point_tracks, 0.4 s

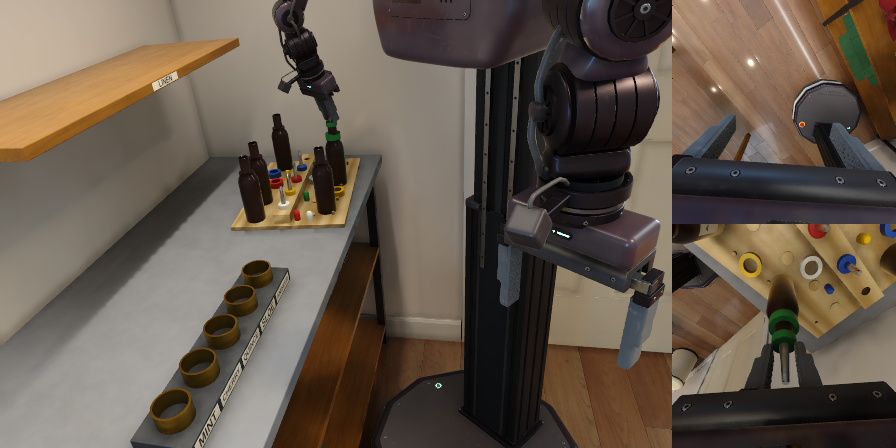R -14 -292 1382, 35 70 62, -63 -32 71, 24. L 217 91 485, 11 86 49, -61 -33 72, 110. Base. Camera 637, -11 -86 -49
0: (313.2, 75.9, 1.307)
1: (334.8, 116.4, 1.366)
2: (324.8, 113.5, 1.398)
10: (578.6, 207.4, 0.426)
11: (505.2, 289.4, 0.531)
12: (633.9, 353.9, 0.438)
base: (0.000, 0.000, 0.000)

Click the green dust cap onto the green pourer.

0: (312.8, 74.2, 1.305)
1: (335.3, 115.1, 1.362)
2: (323.7, 111.9, 1.398)
10: (578.4, 207.0, 0.426)
11: (505.0, 289.1, 0.532)
12: (633.6, 353.3, 0.438)
